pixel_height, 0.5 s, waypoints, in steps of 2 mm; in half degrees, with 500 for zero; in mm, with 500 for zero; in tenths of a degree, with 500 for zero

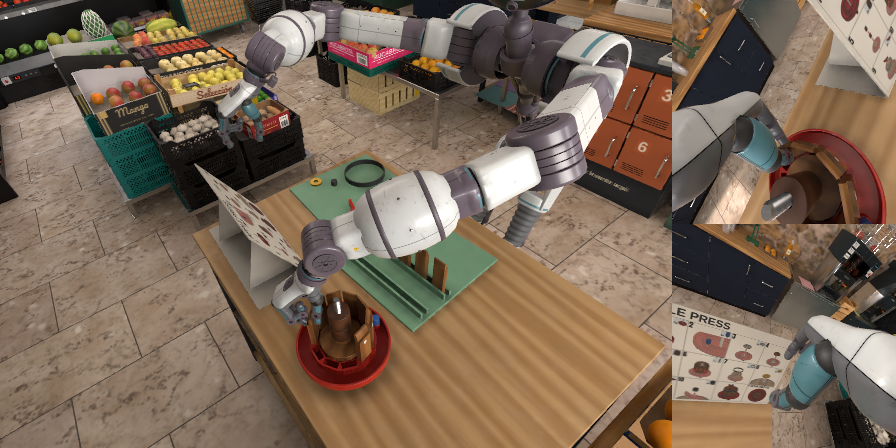R -333 604 1038, 0 100 0, -97 0 -24, 43, tips 21 14 154, 21 101 155, 8 54 93. L -144 802 539, 23 97 -8, 97 -23 0, 1, tips 22 -43 154, 24 -72 154, 9 -56 79. Base. Camera 1806, -7 68 73, 99 10 0

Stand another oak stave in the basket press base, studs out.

R243138601500500500501t500500500i500500500m500500500 L308313511500500499503t500501500i500498500m500501501 B500500500
